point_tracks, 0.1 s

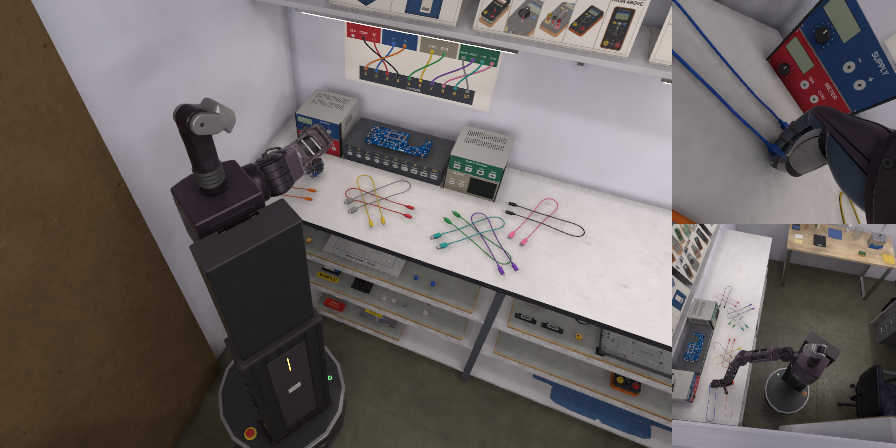R -93 -207 1913, 17 62 77, 24 -78 57, 9, tips 12 27 105, 18 49 106, 3 49 106, -10 46 103, -23 49 92. Base. Camera 2125, -3 -65 -76
0: (305.7, 151.0, 1.821)
1: (311.3, 175.1, 1.905)
2: (313.2, 170.0, 1.922)
3: (0.012, 0.027, 0.105)
4: (0.018, 0.049, 0.106)
5: (0.003, 0.049, 0.106)
6: (-0.010, 0.046, 0.103)
7: (-0.023, 0.049, 0.092)
base: (0.000, 0.000, 0.000)

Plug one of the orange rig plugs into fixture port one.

0: (306.0, 152.0, 1.825)
1: (311.9, 175.2, 1.911)
2: (313.2, 171.7, 1.923)
3: (0.014, 0.041, 0.100)
4: (0.017, 0.041, 0.103)
5: (0.003, 0.047, 0.104)
6: (-0.010, 0.044, 0.102)
7: (-0.023, 0.046, 0.092)
